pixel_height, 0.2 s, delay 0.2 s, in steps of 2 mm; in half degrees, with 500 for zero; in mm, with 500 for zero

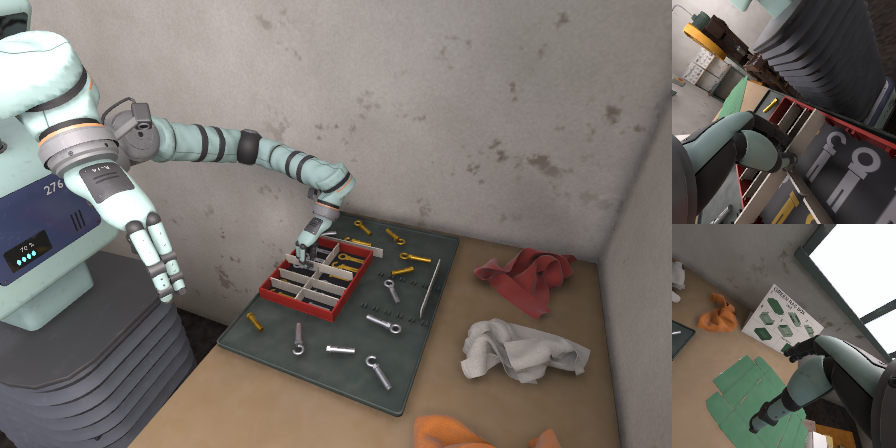R -203 256 316, 0 100 0, 69 0 -73, 81, tips 13 -10 103, 18 89 104, 3 90 105. L -87 592 726, 0 100 -2, 61 1 79, 0, tips 13 -35 104, 19 -49 105, 6 -46 105. Camera 1439, -2 56 83, 100 4 0

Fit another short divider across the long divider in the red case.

R153265592 L310263420494500503501t500495498i500501500m500504498
